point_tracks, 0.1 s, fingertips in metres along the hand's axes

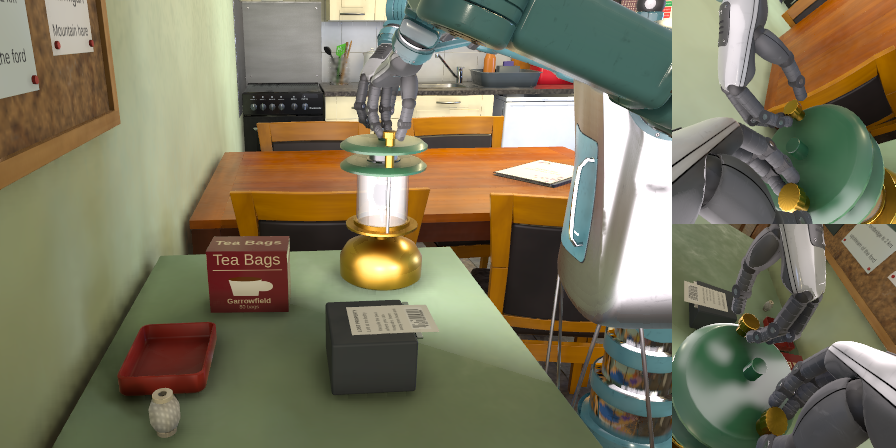R 80 -194 1048, 0 94 34, -66 26 -71, 25, tips 15 27 124, 24 68 125, 6 67 125. L 94 -155 935, 0 95 31, 55 26 -79, 26, tips 15 -27 124, 24 -67 125, 6 -68 125. Base. Camera 441, 0 -95 -32
0: (379.8, 51.6, 1.007)
1: (385.4, 117.3, 1.064)
2: (370.6, 120.3, 1.032)
3 thumb: (0.015, 0.027, 0.124)
4 index: (0.024, 0.068, 0.125)
5 middle: (0.006, 0.067, 0.125)
10: (393.6, 54.5, 0.897)
11: (400.1, 131.6, 0.917)
12: (382.8, 128.0, 0.953)
13 thumb: (0.015, -0.027, 0.124)
14 index: (0.024, -0.067, 0.125)
15 middle: (0.006, -0.068, 0.125)
base: (0.000, 0.000, 0.000)

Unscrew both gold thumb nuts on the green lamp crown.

0: (379.7, 52.0, 1.007)
1: (388.8, 118.5, 1.055)
2: (366.8, 120.0, 1.038)
3 thumb: (0.015, 0.026, 0.124)
10: (392.1, 54.3, 0.897)
11: (393.5, 131.8, 0.914)
12: (386.6, 127.3, 0.957)
